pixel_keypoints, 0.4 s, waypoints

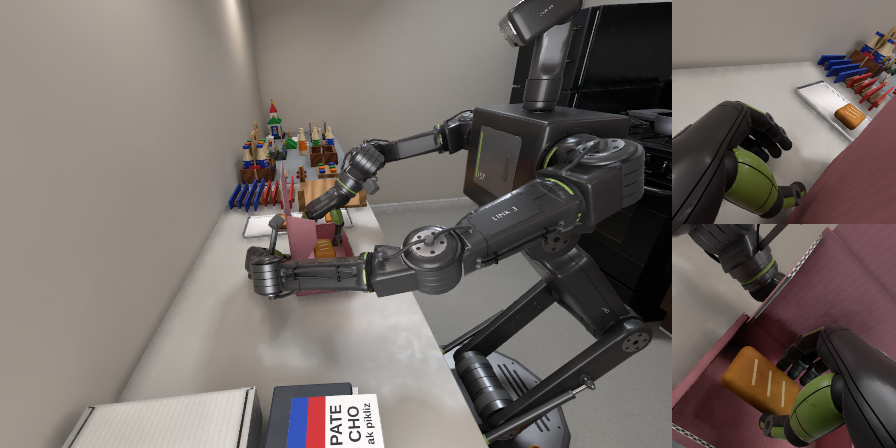R -34 45 783, -3 90 43, -98 7 -20, 46, tips 16 14 124, 21 76 125, 4 75 125, -13 74 121, -27 73 109. L -148 81 819, 36 6 93, 92 12 -37, 36, tips 15 -22 124, 21 -73 125, 4 -72 126, -13 -73 121, -28 -74 109. Base. Camera 1312, -5 -90 -44

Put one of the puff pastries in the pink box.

R488488532492552526473552527t500505500i500497500m500499500r500499500l500500500 L414548500452548498432543502t500500499i500500500l500500500 B500500500
